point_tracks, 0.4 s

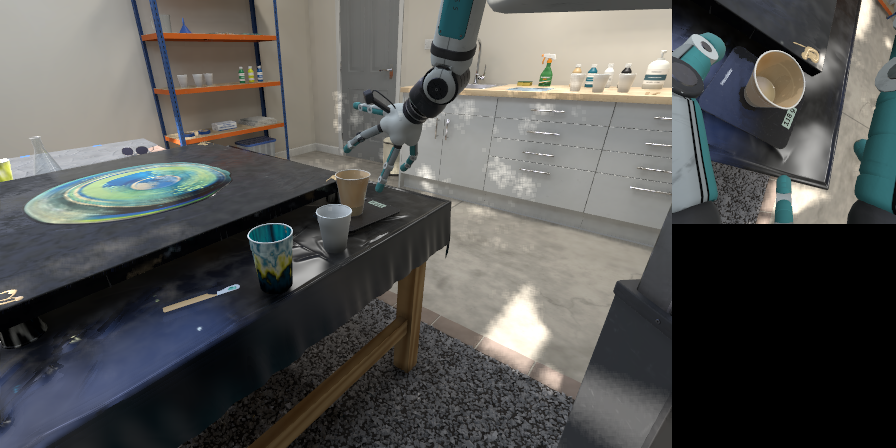R 103 -186 872, -41 33 85, 88 -8 46, 150, tips 0 -83 147, 113 -37 129, 49 67 147, -49 67 147, -112 -36 130. Camera 433, -3 -90 -43
0: (404.6, 120.1, 0.770)
1: (346.8, 147.4, 0.833)
2: (403.7, 148.8, 0.911)
3: (0.000, -0.083, 0.147)
4: (0.113, -0.037, 0.129)
5: (0.049, 0.067, 0.147)
6: (-0.049, 0.067, 0.147)
7: (-0.112, -0.036, 0.130)

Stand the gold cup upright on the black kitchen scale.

0: (407.7, 115.0, 0.760)
1: (349.0, 143.0, 0.822)
2: (406.3, 144.8, 0.901)
3: (0.000, -0.084, 0.147)
4: (0.113, -0.036, 0.129)
5: (0.049, 0.066, 0.147)
6: (-0.049, 0.066, 0.147)
7: (-0.114, -0.037, 0.128)
